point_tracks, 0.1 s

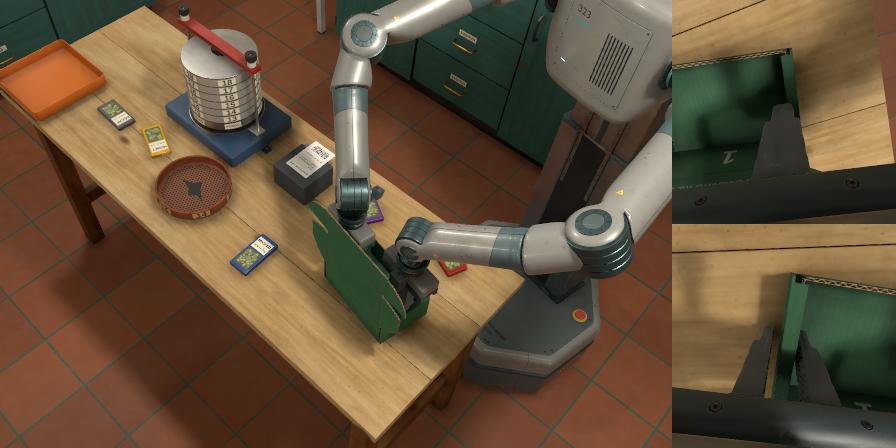R 31 88 1675, -3 60 80, 58 66 -47, 24. L 152 184 1530, -3 60 80, 59 66 -47, 0. Base. Camera 1420, 2 -59 -80
0: (349.4, 230.1, 1.578)
1: (342.0, 252.4, 1.685)
2: (352.6, 264.7, 1.664)
10: (408.2, 275.8, 1.433)
11: (405.0, 307.1, 1.525)
12: (399.4, 300.8, 1.534)
base: (0.000, 0.000, 0.000)

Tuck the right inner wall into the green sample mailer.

0: (349.7, 223.9, 1.558)
1: (342.3, 246.9, 1.665)
2: (353.1, 259.3, 1.644)
10: (408.3, 278.1, 1.438)
11: (405.3, 309.0, 1.530)
12: (399.8, 302.7, 1.540)
